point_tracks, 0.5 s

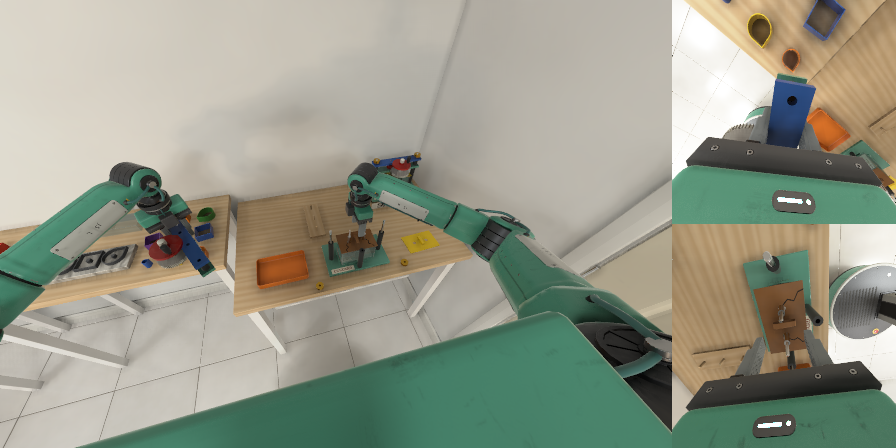R 78 8 796, 0 66 75, 26 72 -64, 58. L -465 33 679, -1 65 76, 71 -53 46, 36. Base. Camera 1586, 0 -66 -75
0: (359.6, 200.4, 0.706)
1: (353.6, 217.5, 0.821)
2: (360.6, 233.5, 0.771)
10: (158.2, 205.8, 0.588)
11: (190.8, 228.9, 0.692)
12: (172.0, 239.1, 0.666)
base: (0.000, 0.000, 0.000)

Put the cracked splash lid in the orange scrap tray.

0: (358.7, 212.0, 0.745)
1: (352.9, 226.9, 0.859)
2: (359.4, 242.7, 0.809)
10: (157.8, 205.1, 0.587)
11: (189.0, 229.5, 0.688)
12: (173.4, 237.9, 0.667)
